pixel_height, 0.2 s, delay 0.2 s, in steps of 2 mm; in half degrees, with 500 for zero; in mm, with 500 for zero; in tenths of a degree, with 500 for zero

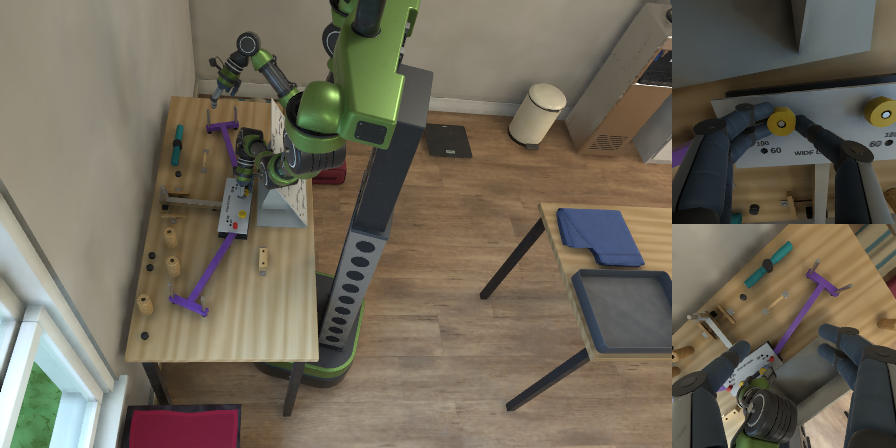R -211 1283 1411, -22 96 16, 52 -2 85, 71, tips 0 -45 146, 12 44 147, -12 43 147. L -115 1584 1236, 1 100 1, -20 2 -98, 19, tips 0 18 144, 12 -19 146, -12 -18 146. Base. Camera 2446, 12 81 58, 99 -15 0

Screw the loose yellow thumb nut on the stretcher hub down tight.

R222097581500500500501t500500500i500501500m500500500 L244191431500500500485t500470484i500524490m500522491 B500500500
